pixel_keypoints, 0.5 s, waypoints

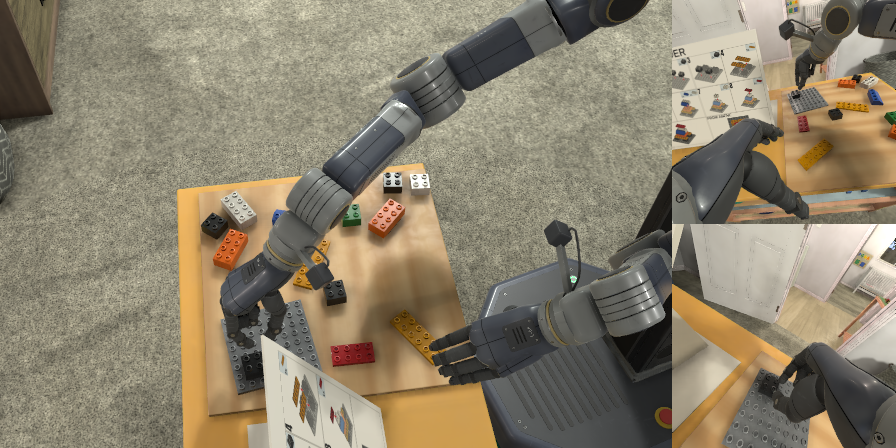R -112 165 1152, 7 78 62, -96 22 -16, 4, tips 15 32 122, 16 60 123, 6 43 71, -10 41 63, -21 39 57. L 192 153 1103, -16 21 96, 92 -31 22, 96, tips 15 12 123, 21 -106 124, 4 -106 125, -13 -107 122, -28 -104 102. Base. Camera 1103, 0 -59 -81

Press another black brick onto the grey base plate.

R459484553472579547460582548t499504502i500496503m500500503r500499503l500500502 L670653500 B500500500
